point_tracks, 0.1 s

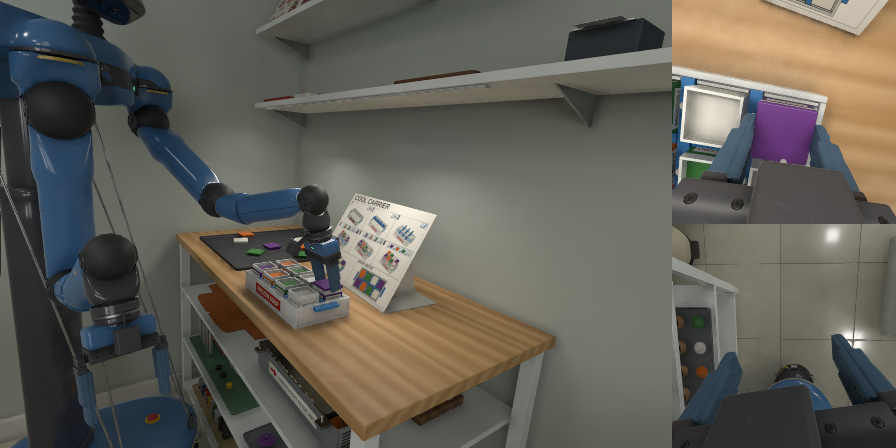R -321 272 584, 15 99 -2, -71 10 -70, 94. L -22 150 969, 15 93 35, 59 20 -78, 57. Base. Camera 1232, 6 -98 -20
0: (117.5, 321.5, 0.586)
1: (166.0, 383.6, 0.624)
2: (85.5, 414.8, 0.544)
10: (319.0, 238.6, 0.927)
11: (335.3, 285.9, 0.939)
12: (318.3, 276.3, 0.999)
base: (0.000, 0.000, 0.000)

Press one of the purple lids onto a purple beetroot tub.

0: (117.5, 321.4, 0.586)
1: (166.0, 383.5, 0.624)
2: (85.5, 414.6, 0.544)
10: (318.9, 238.4, 0.927)
11: (337.0, 286.7, 0.933)
12: (316.7, 275.2, 1.005)
